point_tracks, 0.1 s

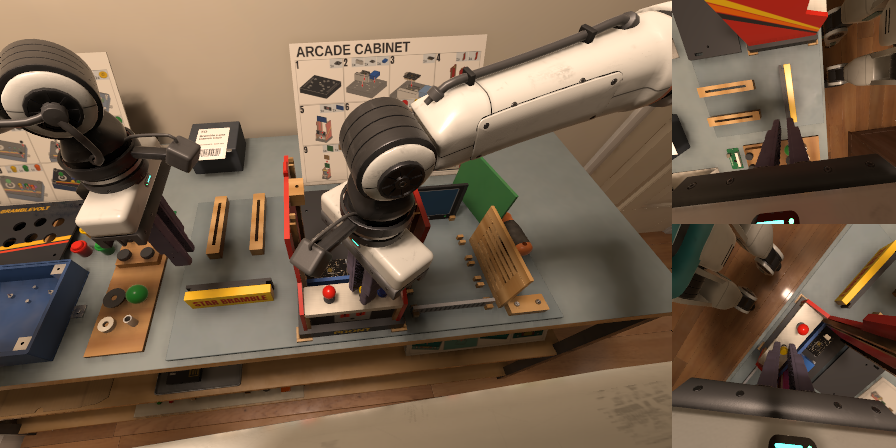R 39 95 443, 0 59 81, -59 -65 47, 14. L -232 43 458, 0 59 81, 10 80 -59, 12. Base. Head -8 54. Camera 548, 0 -59 -81
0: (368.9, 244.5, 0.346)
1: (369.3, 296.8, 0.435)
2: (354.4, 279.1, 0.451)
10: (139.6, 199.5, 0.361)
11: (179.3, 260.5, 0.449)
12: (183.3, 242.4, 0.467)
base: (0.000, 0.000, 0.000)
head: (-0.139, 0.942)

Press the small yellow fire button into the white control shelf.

0: (368.4, 247.6, 0.351)
1: (365.6, 294.8, 0.443)
2: (357.1, 284.6, 0.453)
10: (139.5, 199.6, 0.361)
11: (179.2, 260.6, 0.448)
12: (183.3, 242.5, 0.467)
